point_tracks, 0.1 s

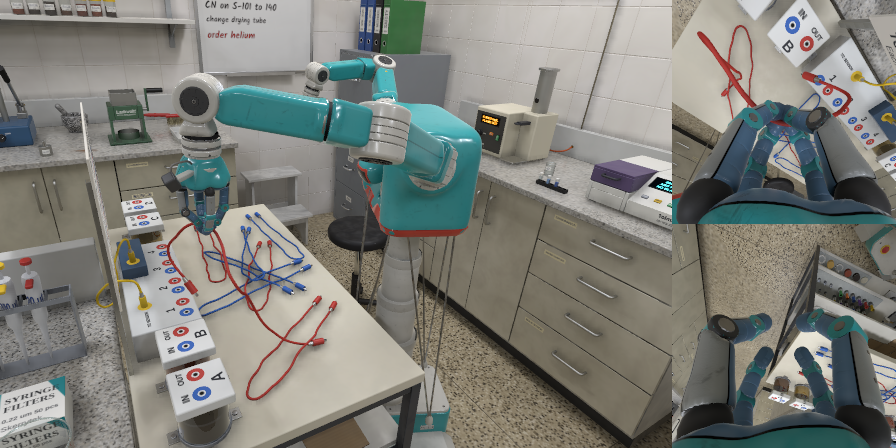R -138 -364 1649, -33 86 39, 9 44 -89, 34, tips 0 -24 124, 24 0 123, 0 24 123, -24 0 123. L -223 5 735, -8 91 40, -85 14 -50, 0, tips 0 3 122, 5 0 124, 0 -5 122, -5 0 123. Base. Camera 649, 4 -90 -44
0: (308.4, 97.4, 1.602)
1: (298.8, 126.2, 1.673)
2: (299.0, 129.6, 1.625)
3: (0.000, -0.024, 0.124)
4: (0.024, 0.000, 0.123)
5: (0.000, 0.024, 0.123)
6: (-0.024, 0.000, 0.123)
10: (201.3, 157.3, 0.686)
11: (198.4, 226.6, 0.730)
12: (210.2, 224.8, 0.740)
13: (0.000, 0.003, 0.122)
14: (0.005, 0.000, 0.124)
15: (0.000, -0.005, 0.122)
16: (-0.005, 0.000, 0.123)
base: (0.000, 0.000, 0.000)

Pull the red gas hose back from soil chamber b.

0: (308.4, 97.4, 1.602)
1: (298.8, 126.3, 1.673)
2: (299.0, 129.7, 1.625)
4: (0.024, 0.000, 0.124)
6: (-0.024, 0.000, 0.124)
10: (217.2, 154.8, 0.697)
11: (212.1, 222.5, 0.742)
12: (224.1, 222.3, 0.748)
13: (0.000, -0.032, 0.086)
14: (-0.036, 0.000, 0.066)
15: (0.000, 0.037, 0.067)
16: (0.038, 0.000, 0.067)
